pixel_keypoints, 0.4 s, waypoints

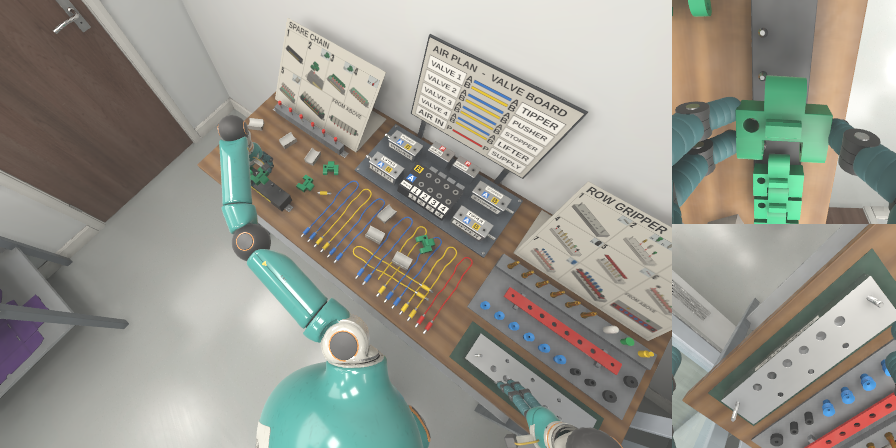R 392 422 691, 6 36 93, -18 -92 36, 126, tips 0 -75 146, 12 74 147, -12 74 147. L -251 -159 1058, 7 37 93, -64 73 -24, 49, tips 0 33 145, 12 -33 147, -12 -34 146. Base. Camera 1905, -6 -36 -93

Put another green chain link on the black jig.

R713815500 L411396508417435509428418505t500470490i500525493m500525493 B500500500
